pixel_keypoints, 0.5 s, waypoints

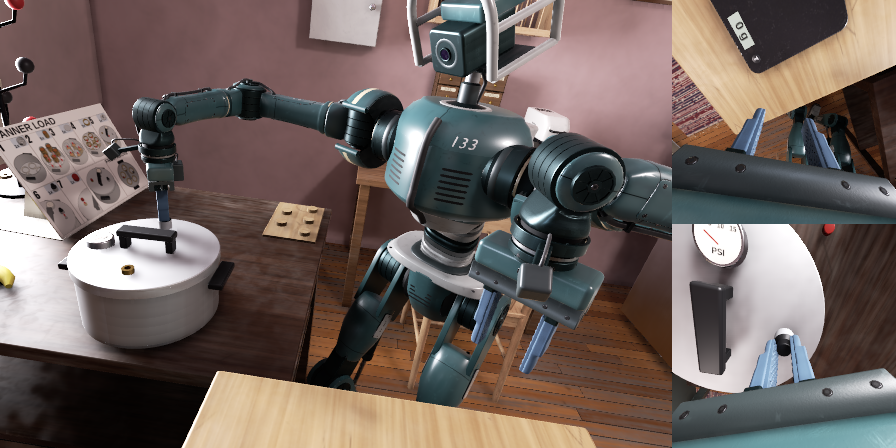R -372 -24 872, -11 89 44, -40 -45 80, 17. L 191 138 460, -12 89 45, -71 -39 59, 48. Base. Camera 588, 12 -89 -44

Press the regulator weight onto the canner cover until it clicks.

R323401499328489492327474506 L702544500
